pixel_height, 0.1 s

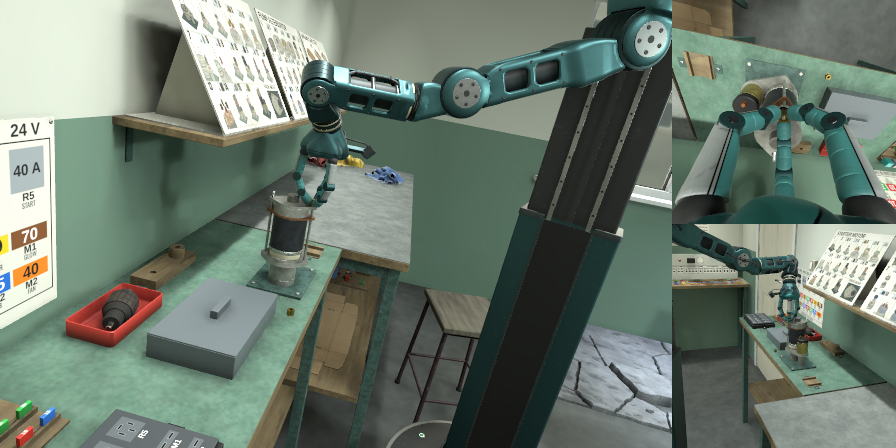R -2 247 915, -3 100 1, -49 -1 -87, 9, tips 0 -13 152, 11 7 152, -11 6 153. Base. Camera 462, 6 31 95, 98 -18 0

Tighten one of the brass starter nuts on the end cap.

R314196218500495500502t500498499i500500499m499501499
